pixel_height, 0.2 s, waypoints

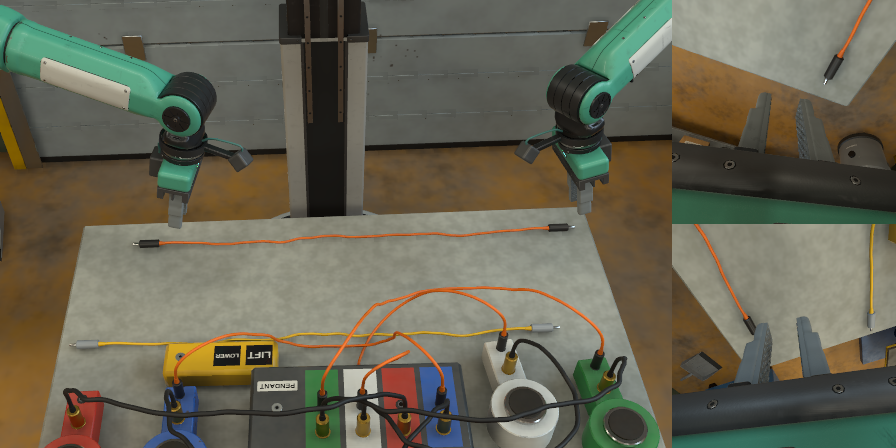R -250 961 917, -18 98 -8, -9 -10 -99, 24. L 391 975 959, 20 98 -7, -18 10 98, 24. Base. Camera 1108, 0 73 68, 100 0 0

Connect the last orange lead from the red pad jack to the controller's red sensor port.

R153215090509491532500 L565200085511509469500 B500500500
